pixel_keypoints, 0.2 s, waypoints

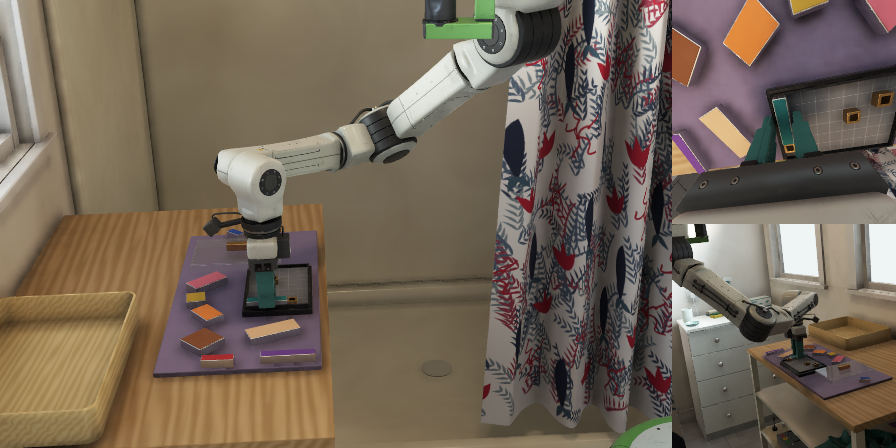R -122 128 1642, 4 92 39, -3 -39 92, 26. Base. Camera 792, -4 -92 -39

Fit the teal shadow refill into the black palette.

R426513500430616499431596502 B500500500
